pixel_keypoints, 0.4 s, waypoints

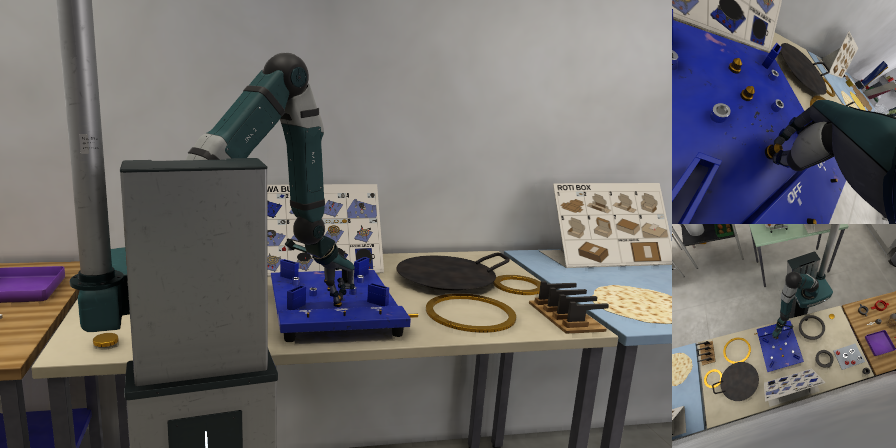R 7 190 1526, -3 97 26, 76 -15 64, 0, tips 9 37 124, 20 58 125, 7 45 70. Base. Camera 1464, 3 -97 -26

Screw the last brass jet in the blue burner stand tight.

R503542500498609498505606502t507498500i495501500m500500499 B500500500
